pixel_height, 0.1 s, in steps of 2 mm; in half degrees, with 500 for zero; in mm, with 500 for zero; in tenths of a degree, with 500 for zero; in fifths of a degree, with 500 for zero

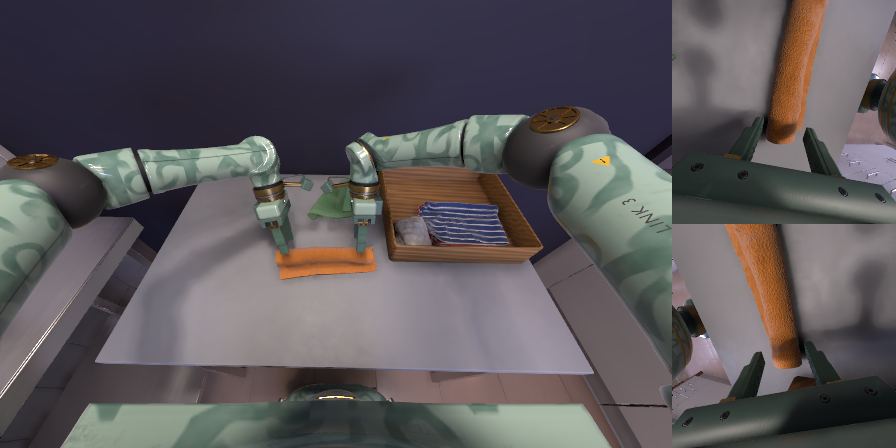R 60 474 318, -2 90 -43, -1 43 90, 56. L -125 475 312, 17 89 -42, 1 -43 -90, 56. Base. Head 0 52. Camera 1338, 0 79 61, 100 0 0

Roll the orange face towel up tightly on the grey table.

R358241427488499500500 L286242427488500500500 B500500500 E501500
